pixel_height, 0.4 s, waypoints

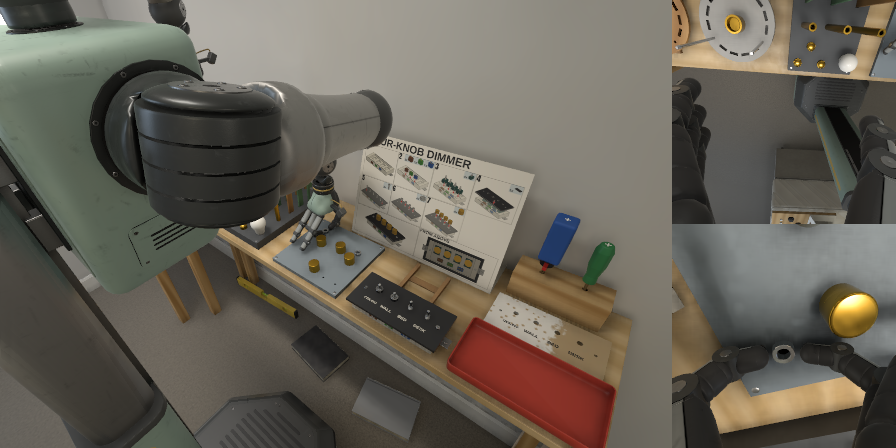R -70 653 806, -4 100 -3, -76 -5 -64, 24, tips 0 -21 129, 23 101 131, 0 20 130, -23 102 129. L -387 305 914, 0 100 0, 77 0 -64, 126, tips 0 76 145, 23 -74 147, 0 -74 147, -23 -74 147. Base. Camera 654, -4 61 79, 100 6 0

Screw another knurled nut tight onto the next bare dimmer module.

R325231000500500500488t500505500i500502498m500495500r500499501 L198111349500500500500 B500500500
